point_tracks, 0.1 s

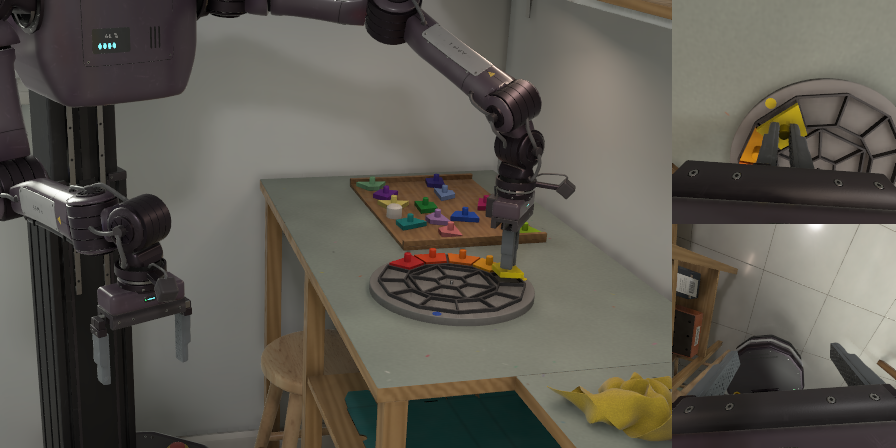R -270 195 1407, -3 94 33, -79 18 -59, 110. L 304 63 1768, -3 94 33, -42 29 -86, 11. Base. Camera 1465, 3 -94 -33
0: (140.2, 282.7, 1.368)
1: (183.6, 350.0, 1.446)
2: (100.0, 374.1, 1.369)
10: (513.4, 194.0, 1.729)
11: (504.8, 261.7, 1.755)
12: (509.6, 256.1, 1.782)
base: (0.000, 0.000, 0.000)

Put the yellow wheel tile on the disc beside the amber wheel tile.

0: (140.1, 282.8, 1.368)
1: (183.6, 350.1, 1.446)
2: (100.1, 374.3, 1.369)
10: (513.6, 195.9, 1.730)
11: (505.9, 262.5, 1.761)
12: (509.0, 258.8, 1.778)
